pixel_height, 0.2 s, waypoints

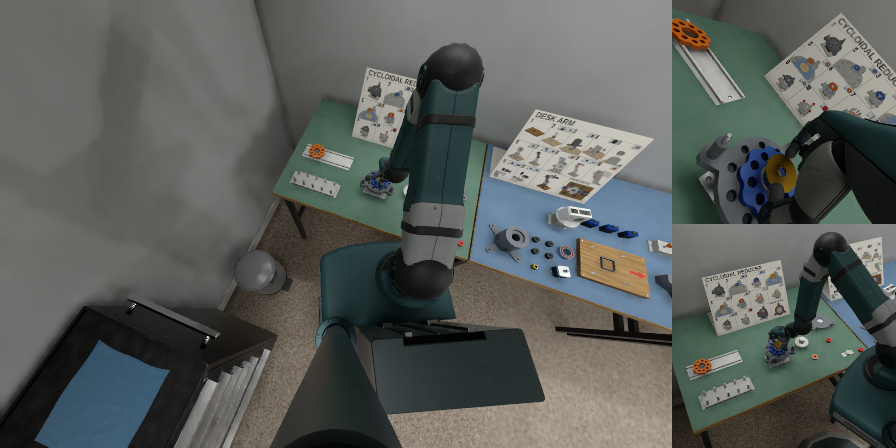R 191 824 537, 0 100 0, 9 0 100, 23, tips 17 21 107, 17 72 108, 7 45 64. Base. Camera 926, 0 93 36, 100 0 0

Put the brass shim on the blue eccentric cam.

R379176100499502502484t500503499i501495498m500500500 B500500500
